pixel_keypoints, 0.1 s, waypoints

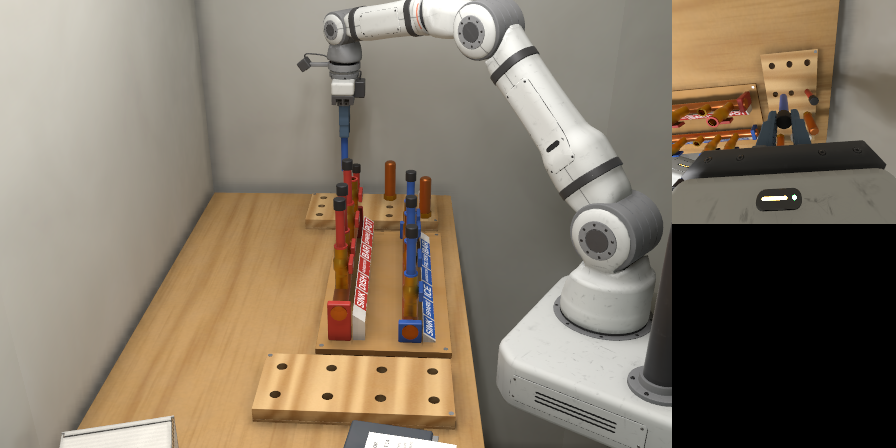R 19 -208 1648, 1 90 44, 8 -44 89, 19. Base. Camera 749, -2 -90 -43

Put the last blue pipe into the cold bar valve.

R537279445536365451536360441 B499500500
